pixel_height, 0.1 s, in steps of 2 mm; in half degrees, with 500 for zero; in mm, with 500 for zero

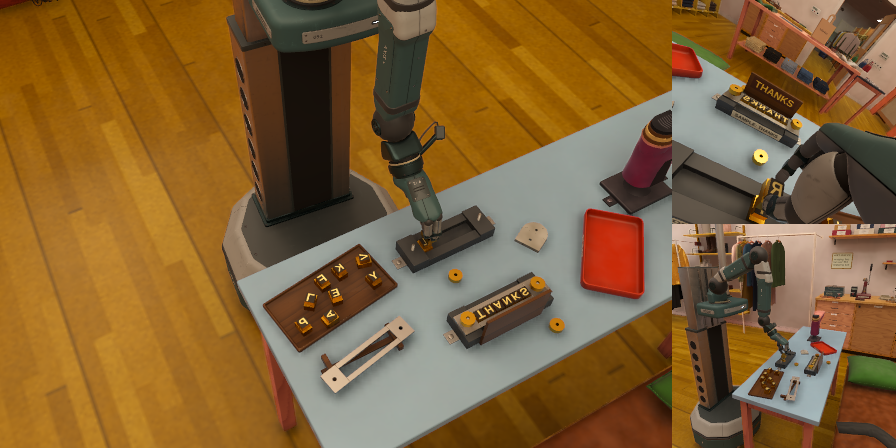R 175 1090 794, 16 99 4, 28 0 -96, 8, tips 15 31 124, 16 64 125, 7 44 68. Camera 1894, -1 80 59, 100 1 0

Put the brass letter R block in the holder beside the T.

R436226398501495500492t500503500i500496499m500500500
